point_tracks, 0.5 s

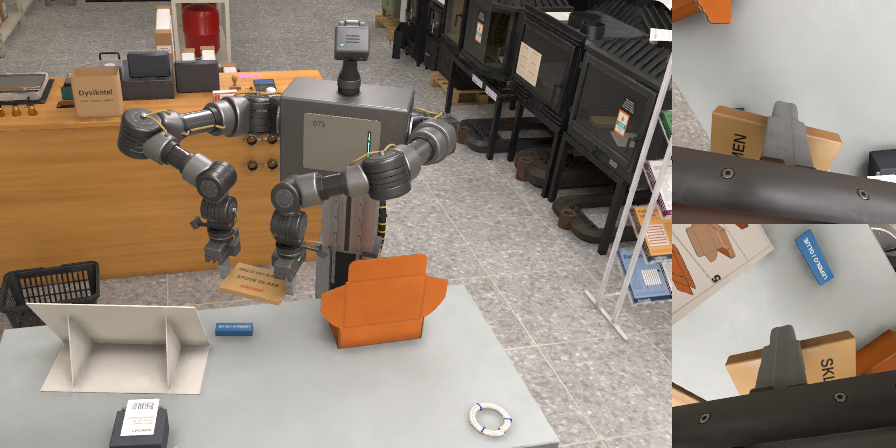R -296 133 1796, -2 83 56, 31 -52 79, 0. L -117 171 1748, -1 83 56, -31 53 -79, 0. Base. Camera 2162, 4 -85 -52
0: (220.7, 236.0, 1.730)
1: (222.4, 275.1, 1.788)
2: (225.7, 270.8, 1.804)
10: (289.0, 251.8, 1.680)
11: (288.7, 291.2, 1.740)
12: (291.5, 286.5, 1.756)
base: (0.000, 0.000, 0.000)

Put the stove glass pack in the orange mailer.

0: (222.5, 236.5, 1.727)
1: (224.6, 275.6, 1.786)
2: (227.9, 271.2, 1.801)
10: (288.5, 251.4, 1.680)
11: (287.2, 290.6, 1.740)
12: (290.0, 285.9, 1.756)
